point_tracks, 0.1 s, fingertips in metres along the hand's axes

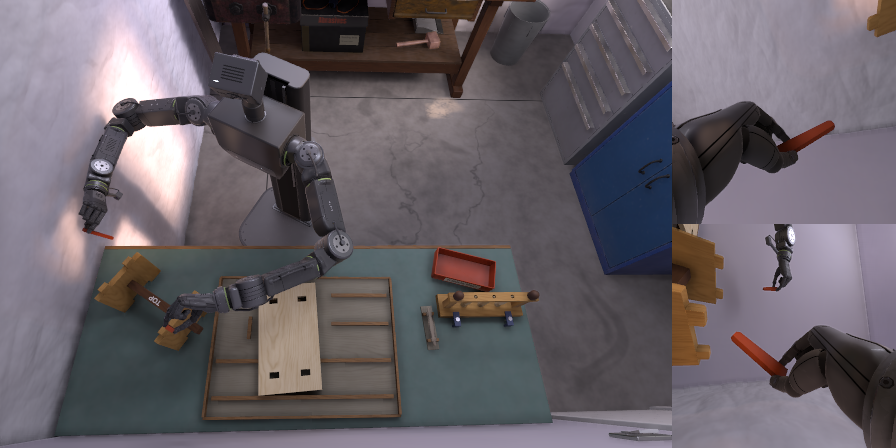R -735 15 1079, -34 92 -20, 76 14 -64, 7, tips 13 26 104, 13 52 105, 5 38 52, -9 36 47, -18 35 43. L -393 245 872, -60 78 -17, 75 62 23, 6, tips 13 -27 104, 13 -53 105, 5 -37 54, -8 -35 49, -18 -35 44. Base. Camera 1306, 5 -43 -90
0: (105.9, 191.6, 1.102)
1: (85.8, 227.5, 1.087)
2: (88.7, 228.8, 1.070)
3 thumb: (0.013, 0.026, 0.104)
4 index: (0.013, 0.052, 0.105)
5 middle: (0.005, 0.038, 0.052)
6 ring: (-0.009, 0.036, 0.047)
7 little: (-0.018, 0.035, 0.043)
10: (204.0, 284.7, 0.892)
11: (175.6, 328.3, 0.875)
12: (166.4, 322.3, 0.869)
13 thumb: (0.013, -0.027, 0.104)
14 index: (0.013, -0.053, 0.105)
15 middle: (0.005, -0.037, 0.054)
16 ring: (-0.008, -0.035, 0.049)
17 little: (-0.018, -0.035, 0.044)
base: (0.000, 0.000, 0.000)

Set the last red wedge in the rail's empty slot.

0: (106.5, 192.8, 1.105)
1: (86.5, 228.6, 1.086)
2: (88.7, 229.7, 1.074)
3 thumb: (0.014, 0.038, 0.100)
4 index: (0.015, 0.041, 0.101)
10: (204.5, 285.0, 0.897)
11: (175.2, 327.7, 0.880)
12: (168.1, 323.0, 0.875)
13 thumb: (0.013, -0.033, 0.102)
14 index: (0.014, -0.047, 0.103)
base: (0.000, 0.000, -0.001)
